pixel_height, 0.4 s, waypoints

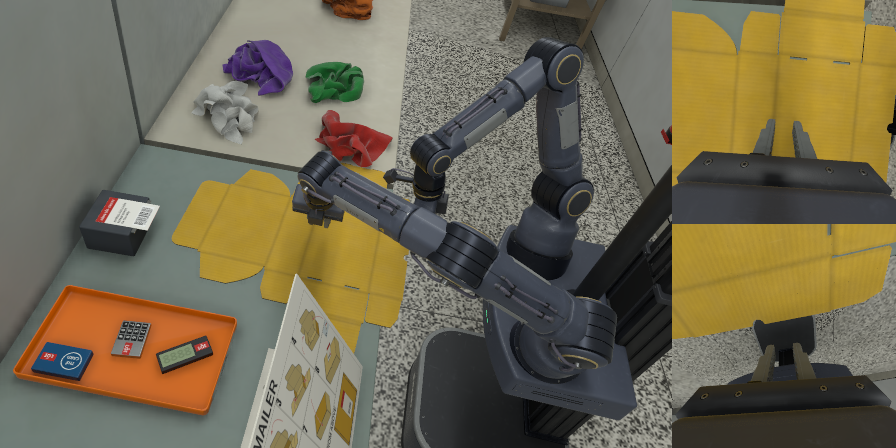R 312 893 825, 17 99 -5, 30 -1 96, 25. L 62 886 825, 7 94 33, 98 0 -19, 25. Base. Camera 958, 8 73 68, 99 -11 0

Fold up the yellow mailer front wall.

R422233054 L318223061 B500500500
